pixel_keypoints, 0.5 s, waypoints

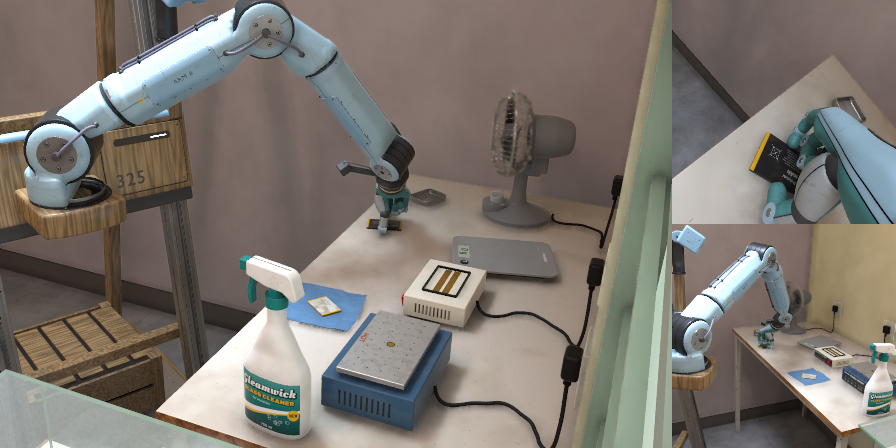R 107 7 1710, -3 91 41, 12 -40 91, 27, tips 16 18 107, 16 76 107, 6 44 69, -10 40 61, -21 40 55. Camera 692, 3 -91 -40

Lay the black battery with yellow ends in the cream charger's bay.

R550408485546487490549478482t501505499i501495499m500500497r500501497l500501498
